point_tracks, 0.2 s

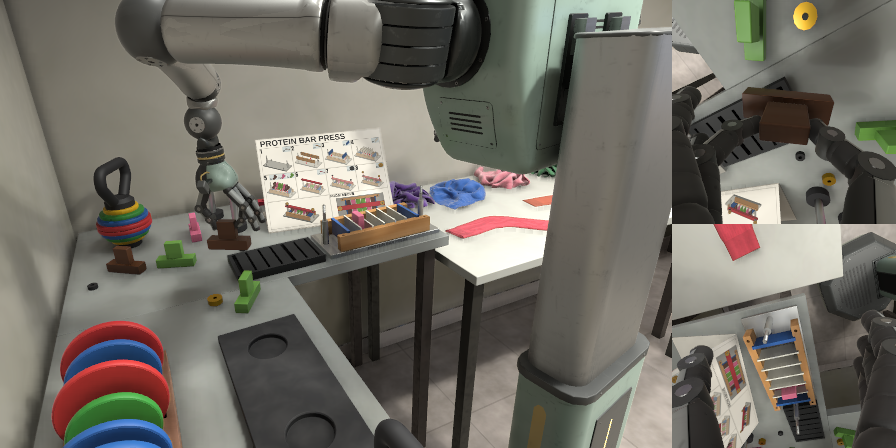R 317 -228 1229, 4 92 39, 26 37 -89, 126, tips 0 -75 145, 23 74 147, 0 74 147, -23 74 147. L -254 -3 1024, 12 91 39, -98 5 17, 35, tips 0 28 144, 23 -77 145, 0 -25 146, -23 -78 145. Base. Camera 548, -4 -92 -39
0: (451.6, 96.4, 1.181)
1: (436.7, 135.8, 1.294)
2: (462.4, 146.6, 1.163)
3: (0.000, -0.075, 0.145)
4: (0.023, 0.074, 0.147)
5: (0.000, 0.074, 0.147)
6: (-0.023, 0.074, 0.147)
10: (213.9, 172.2, 0.977)
11: (214.3, 222.5, 1.028)
12: (236.7, 221.2, 1.019)
13: (0.000, 0.028, 0.144)
14: (0.023, -0.077, 0.145)
15: (0.000, -0.025, 0.146)
16: (-0.023, -0.078, 0.145)
base: (0.000, 0.000, 0.000)

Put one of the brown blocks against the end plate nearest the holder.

10: (235.7, 160.8, 1.001)
11: (238.3, 210.1, 1.052)
12: (253.4, 210.0, 1.040)
13: (0.000, -0.004, 0.130)
15: (0.000, 0.021, 0.120)
16: (-0.023, -0.079, 0.145)
